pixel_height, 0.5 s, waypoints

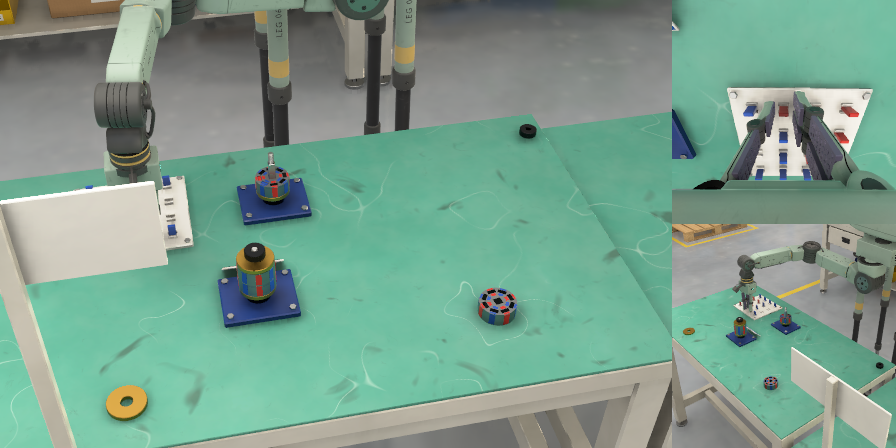R -325 1046 1167, 0 100 0, -98 0 -21, 23. Base. Camera 1088, 0 67 75, 100 0 0

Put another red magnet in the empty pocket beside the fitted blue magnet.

R143227042500501499484 B499500500
